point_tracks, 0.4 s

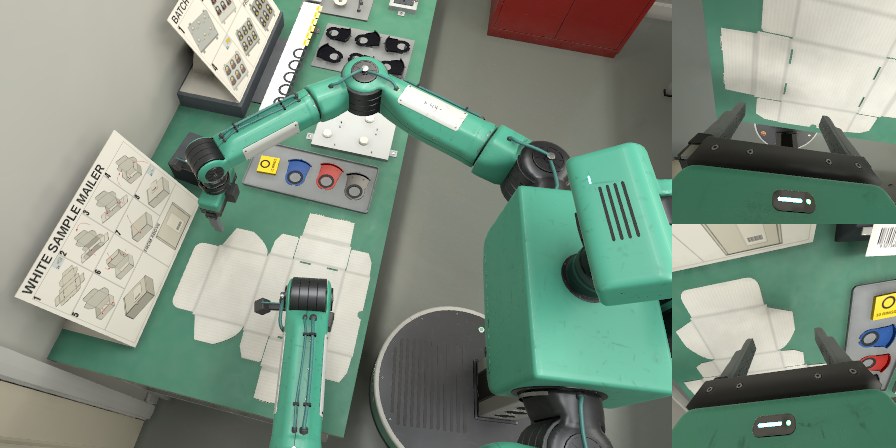R -269 -34 1147, -2 47 88, 23 -86 46, 88. L -53 228 1007, -3 47 88, 24 -85 46, 110. Base. Camera 1143, 2 -47 -88
0: (214.6, 182.6, 1.041)
1: (217.1, 228.3, 1.122)
2: (232.1, 191.0, 1.171)
10: (309.2, 312.4, 0.901)
11: (318.3, 301.3, 1.037)
12: (302.2, 359.4, 0.977)
base: (0.000, 0.000, 0.000)

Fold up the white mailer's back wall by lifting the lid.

0: (211.6, 185.5, 1.068)
1: (219.0, 221.6, 1.160)
2: (224.6, 201.9, 1.187)
10: (333.0, 308.1, 0.954)
11: (324.0, 295.2, 1.087)
12: (310.2, 347.5, 1.030)
